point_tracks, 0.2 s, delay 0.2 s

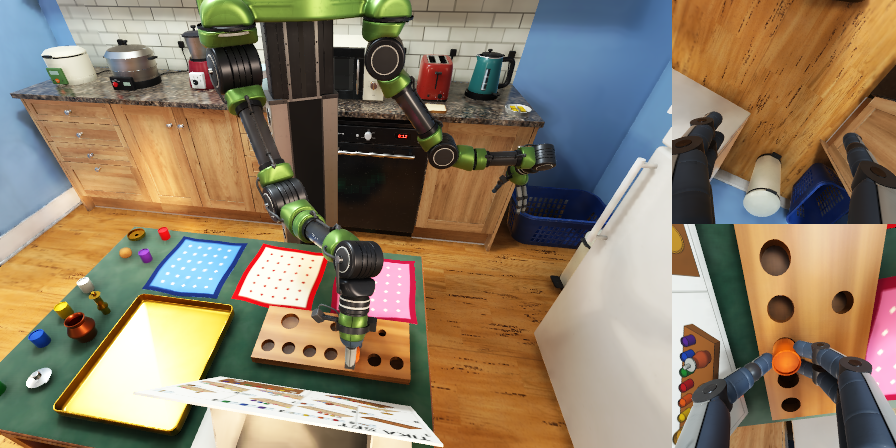R 37 281 727, 2 74 67, 15 -66 73, 20, tips 0 -19 144, 12 19 146, -12 19 147. L 693 -99 1326, 0 77 63, -32 -60 73, 126, tips 0 75 145, 12 -74 147, -12 -74 147. Base. Camera 1534, 0 -78 -63
0: (352.2, 320.2, 0.647)
1: (350.6, 358.5, 0.712)
2: (352.7, 341.3, 0.742)
3: (0.000, -0.019, 0.144)
4: (0.012, 0.019, 0.146)
5: (-0.012, 0.019, 0.147)
10: (516.8, 172.6, 1.250)
11: (494.2, 189.0, 1.380)
12: (519.6, 208.7, 1.273)
13: (0.000, 0.075, 0.145)
14: (0.012, -0.074, 0.147)
15: (-0.012, -0.074, 0.147)
base: (0.000, 0.000, 0.000)

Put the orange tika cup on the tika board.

0: (352.3, 320.5, 0.648)
1: (351.1, 355.5, 0.719)
2: (352.4, 344.6, 0.738)
3: (0.000, -0.004, 0.138)
4: (0.012, 0.004, 0.141)
5: (-0.012, 0.002, 0.140)
10: (516.7, 172.6, 1.250)
11: (494.1, 189.0, 1.380)
12: (519.6, 208.7, 1.272)
